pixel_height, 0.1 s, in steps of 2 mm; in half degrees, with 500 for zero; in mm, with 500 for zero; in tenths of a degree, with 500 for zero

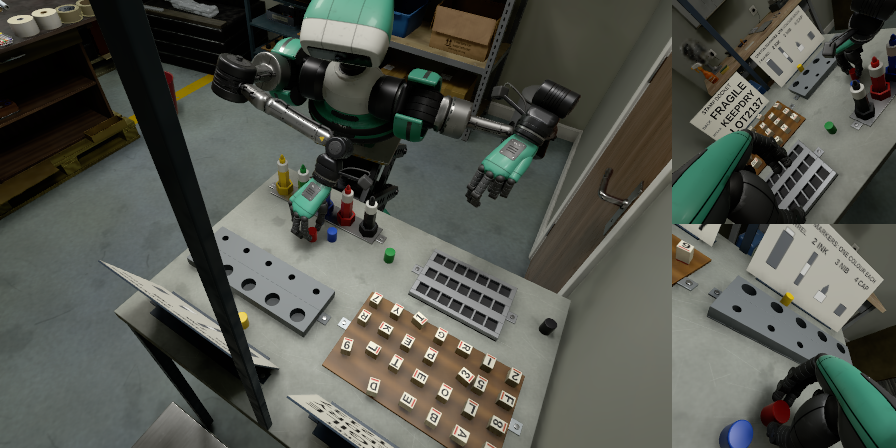R -37 744 639, 0 100 0, -71 0 -70, 22, tips 15 26 125, 24 62 126, 7 63 125, -10 40 66, -22 39 59. L 336 576 612, 0 100 0, 77 0 64, 47, tips 15 -16 125, 24 -78 126, 7 -77 125, -10 -40 66, -21 -39 60. Base. Camera 1639, 2 75 67, 100 -3 0

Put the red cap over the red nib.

R311223460500500500483t501511498i499500499m500494499r500500497l501500498 L483192531500500500499t500499500i500500500m500500500r500500499l500500500 B500500500
